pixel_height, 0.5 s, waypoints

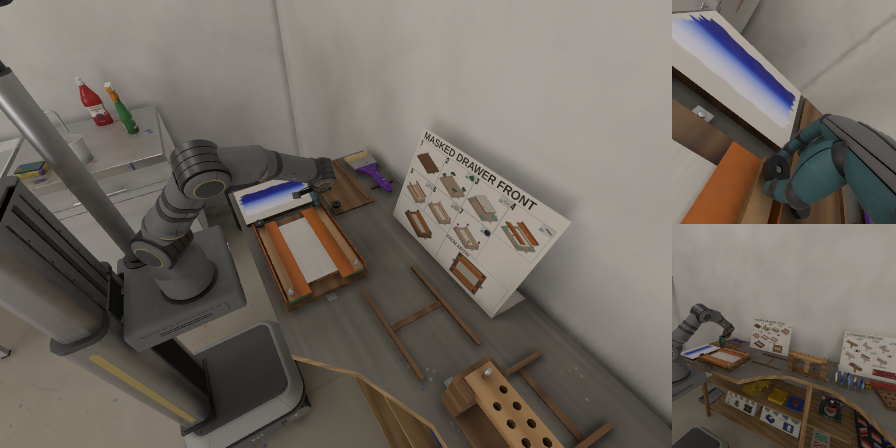R -100 645 745, 0 100 0, -27 0 96, 12, tips 10 23 104, 14 57 105, 6 38 52. Base. Camera 703, -4 71 71, 100 5 0

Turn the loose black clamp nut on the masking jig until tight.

R315202059500515500488t511531486i504470487m500500500 B500500500
